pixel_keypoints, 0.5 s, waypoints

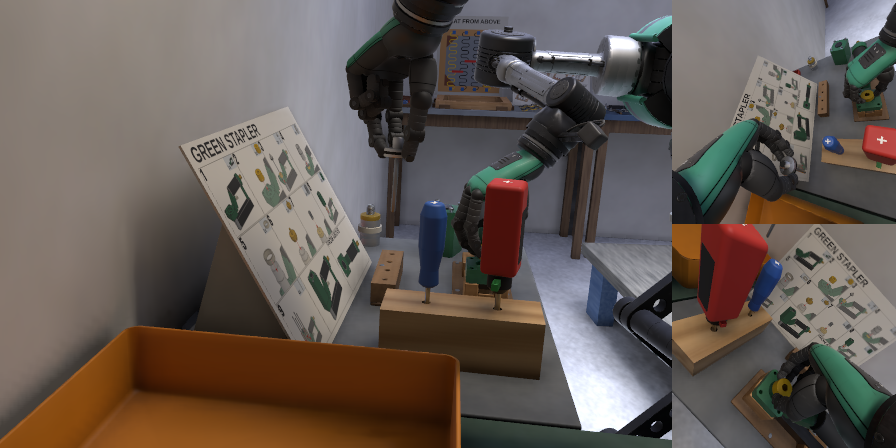R 216 32 940, -2 96 28, -100 0 -8, 22, tips 14 29 124, 21 64 125, 4 68 126, -13 61 122, -27 63 110. L 66 -84 726, -4 98 18, 44 18 -88, 23, tips 15 -23 124, 24 -60 126, 6 -62 125, -11 -43 56, -22 -42 51. Base. Camera 1186, 2 -96 -27

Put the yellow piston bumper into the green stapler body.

R659418502662545502644544503t500510498i500496499m500494498r500500500 L566211500566384510553381491t501492498i498504499m500504499r500500500l501501501
